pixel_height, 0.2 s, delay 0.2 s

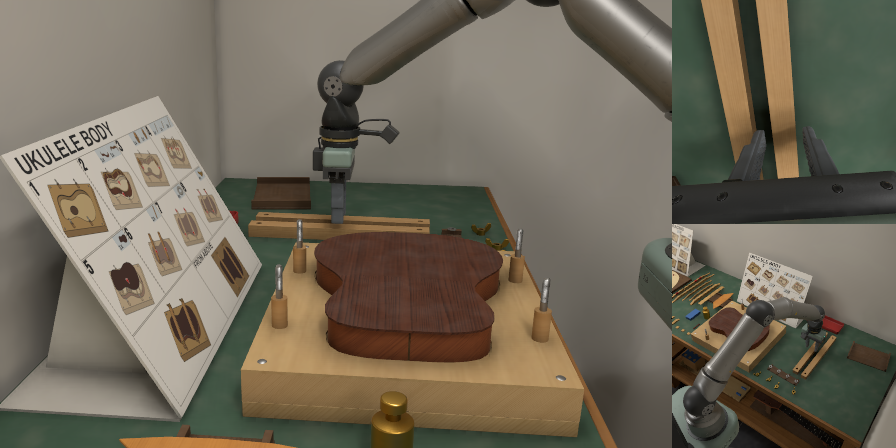R 9 350 1155, 0 100 0, -9 0 -100, 40. Base. Camera 398, 0 31 95, 100 -1 0

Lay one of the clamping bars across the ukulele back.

R338226020500500499500
